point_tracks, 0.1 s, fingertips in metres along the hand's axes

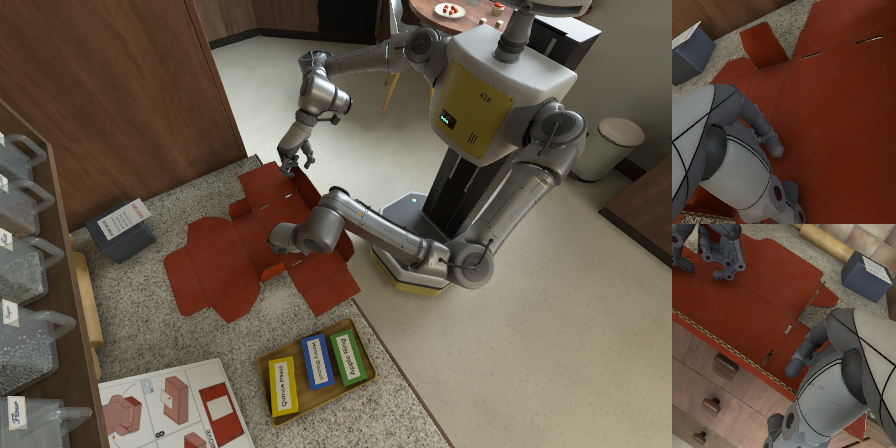R -111 -160 921, 8 65 76, -78 52 -36, 24, tips 15 23 122, 17 79 123, 7 47 81, -11 44 71. L -122 66 829, 1 49 87, 92 34 -20, 15, tips 16 -29 120, 18 -73 120, 7 -47 79, -11 -43 70. Base. Camera 1647, 0 -52 -85
0: (291.2, 137.1, 0.830)
1: (304.6, 167.6, 0.929)
2: (292.7, 174.2, 0.913)
3 thumb: (0.015, 0.023, 0.122)
4 index: (0.017, 0.079, 0.123)
5 middle: (0.007, 0.047, 0.081)
6 ring: (-0.011, 0.044, 0.071)
10: (284.0, 226.2, 0.724)
11: (296.6, 249.2, 0.825)
12: (285.3, 244.8, 0.832)
13 thumb: (0.016, -0.029, 0.120)
14 index: (0.018, -0.073, 0.120)
15 middle: (0.007, -0.047, 0.079)
16 ring: (-0.011, -0.043, 0.070)
base: (0.000, 0.000, 0.000)

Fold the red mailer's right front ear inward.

0: (280.2, 139.8, 0.825)
1: (294.8, 170.2, 0.924)
2: (282.8, 176.8, 0.908)
4 index: (0.017, 0.079, 0.124)
10: (284.6, 227.9, 0.732)
11: (298.6, 251.0, 0.832)
12: (284.9, 245.7, 0.841)
13 thumb: (0.015, -0.024, 0.122)
14 index: (0.017, -0.078, 0.123)
